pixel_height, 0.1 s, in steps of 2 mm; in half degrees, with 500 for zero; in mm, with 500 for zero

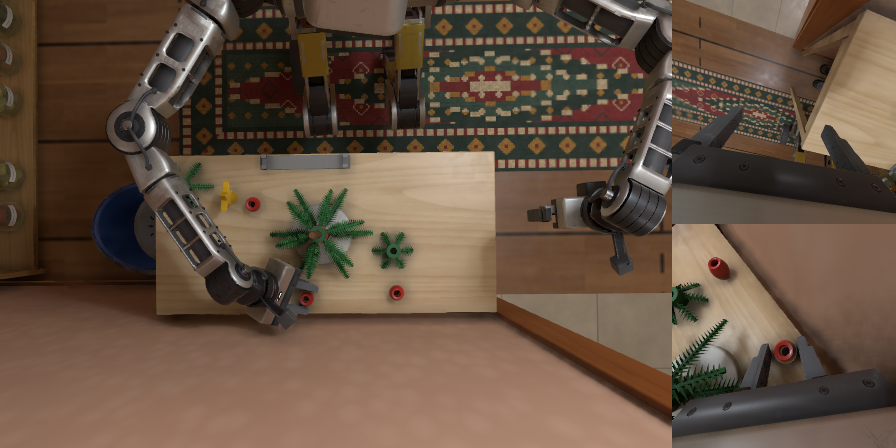R -84 1018 -135, 54 81 -24, -41 0 -91, 37. L 379 914 29, 0 100 0, -100 0 -7, 110. Camera 1836, -3 100 1, 100 3 0

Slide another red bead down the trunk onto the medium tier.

R305298409500500500463 L567212461
